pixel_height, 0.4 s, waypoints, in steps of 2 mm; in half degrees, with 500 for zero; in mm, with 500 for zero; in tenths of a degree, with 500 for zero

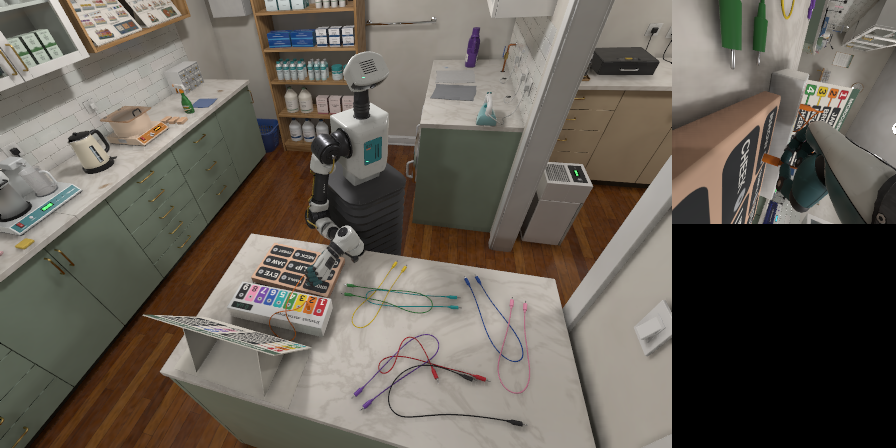R -204 956 742, -89 46 1, -2 -1 -100, 0, tips 15 39 107, 18 54 110, 7 45 63, -10 43 56, -22 42 51. Base. Camera 1898, -6 68 73, 100 9 0

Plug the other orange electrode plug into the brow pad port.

R305278470501500498504t502493500i499508498m500499507r500497509l501497508 B500500500
